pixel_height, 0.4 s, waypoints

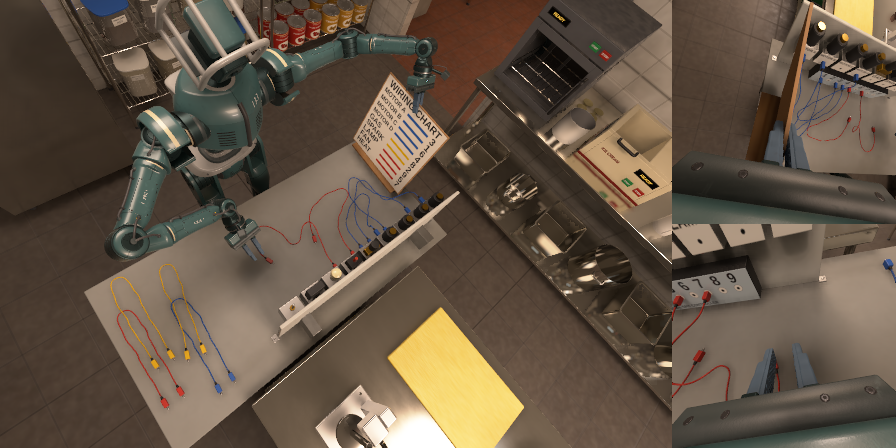R -70 1148 371, 53 68 -50, -68 0 -73, 24. L 480 885 896, 14 85 -50, -79 -21 -57, 5. Base. Camera 1267, 17 90 40, 98 -19 0

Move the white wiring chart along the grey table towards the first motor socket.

R256253119500500500500 L423122366500494501495 B500500500
